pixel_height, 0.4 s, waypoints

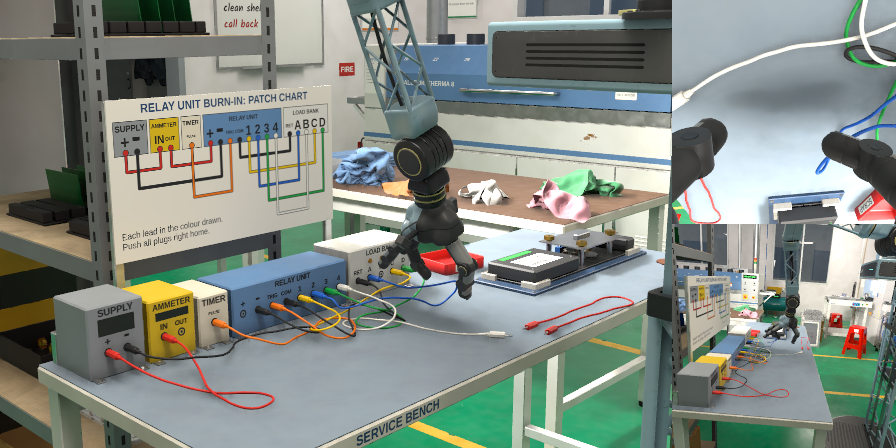R 198 469 1669, 16 94 31, -68 -12 72, 72, tips 0 -57 176, 30 124 157, 0 39 168, -30 125 157. Base. Camera 571, 0 21 98, 100 1 0

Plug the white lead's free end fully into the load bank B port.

R461291083499566501471t500516488i500500501m500487491r500500500 B500500500
